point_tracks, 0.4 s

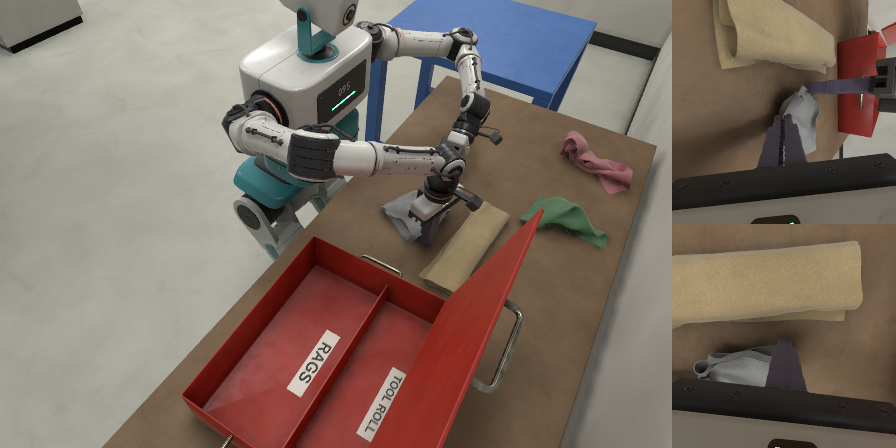R 224 41 1136, -1 65 76, -75 50 -43, 0. L 266 -70 1212, -38 92 5, -31 -8 -95, 4. Base. Camera 904, 1 -65 -76
0: (433.6, 206.8, 1.044)
1: (428.1, 237.3, 1.140)
2: (422.7, 241.5, 1.132)
10: (453.2, 154.7, 1.207)
11: (434.8, 196.1, 1.201)
12: (435.7, 197.3, 1.224)
base: (0.000, 0.000, 0.000)

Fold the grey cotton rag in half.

0: (433.9, 206.2, 1.043)
1: (428.2, 236.9, 1.139)
2: (422.8, 241.0, 1.130)
10: (453.7, 154.4, 1.205)
11: (434.9, 195.5, 1.193)
12: (436.3, 197.4, 1.229)
